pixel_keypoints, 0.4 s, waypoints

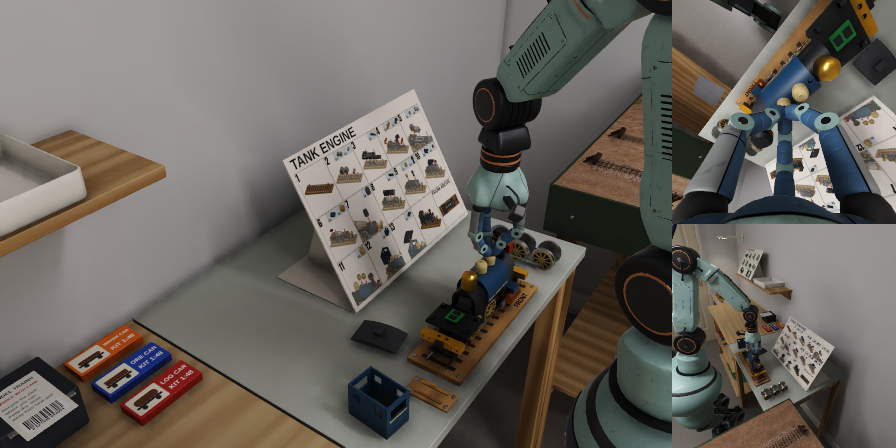R 254 37 1062, 3 85 52, -92 -18 36, 0, tips 0 -6 147, 6 4 147, -6 5 147. Base. Camera 744, -3 -85 -52

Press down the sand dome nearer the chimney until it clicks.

R659444503658541502646537502t500507497i493495496m507494496 B500501500
